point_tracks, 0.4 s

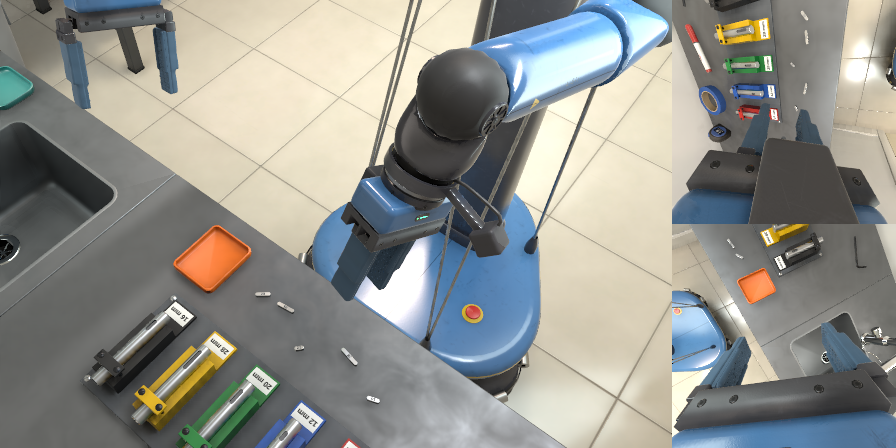R -247 -160 757, -1 88 47, -81 27 -52, 94. L 27 56 665, -35 73 59, 74 -17 65, 37. Camera 738, 1 -58 -82
0: (109.4, -20.4, 0.701)
1: (171.0, 80.1, 0.787)
2: (76.3, 95.7, 0.727)
10: (409.3, 188.4, 0.595)
11: (380.4, 270.9, 0.683)
12: (341.1, 283.6, 0.646)

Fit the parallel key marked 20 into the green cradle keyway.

0: (106.2, -22.8, 0.703)
1: (168.1, 77.7, 0.789)
2: (73.3, 93.1, 0.729)
10: (344.9, 175.9, 0.639)
11: (308.7, 248.2, 0.726)
12: (293.4, 265.4, 0.696)
